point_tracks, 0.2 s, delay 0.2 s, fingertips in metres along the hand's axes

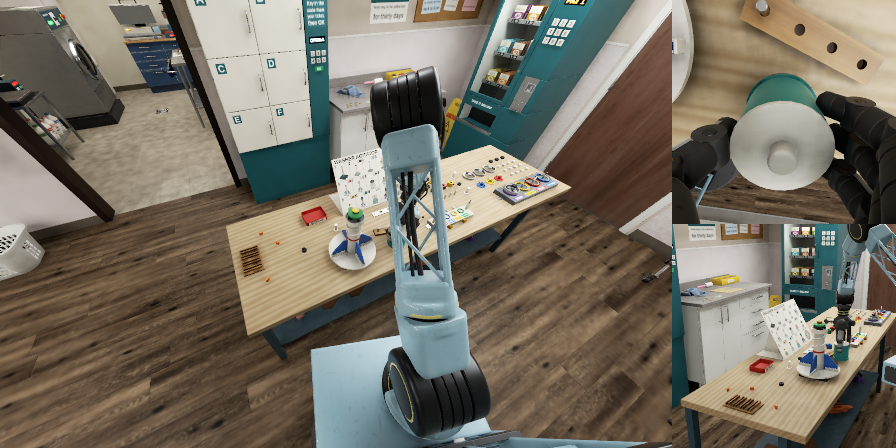R 293 40 1036, 1 68 74, 82 -43 38, 74, tips 0 -51 176, 30 36 178, 0 46 178, -30 36 178. Base. Camera 876, 0 -68 -74
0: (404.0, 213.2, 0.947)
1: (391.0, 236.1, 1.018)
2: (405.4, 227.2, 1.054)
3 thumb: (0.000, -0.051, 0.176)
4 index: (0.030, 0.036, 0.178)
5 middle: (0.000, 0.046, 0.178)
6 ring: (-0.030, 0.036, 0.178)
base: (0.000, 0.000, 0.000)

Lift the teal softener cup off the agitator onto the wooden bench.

0: (403.2, 215.9, 0.958)
1: (391.5, 237.6, 1.032)
2: (403.5, 230.1, 1.062)
3 thumb: (0.000, -0.015, 0.167)
4 index: (0.030, 0.016, 0.173)
5 middle: (0.000, 0.025, 0.175)
6 ring: (-0.030, 0.016, 0.173)
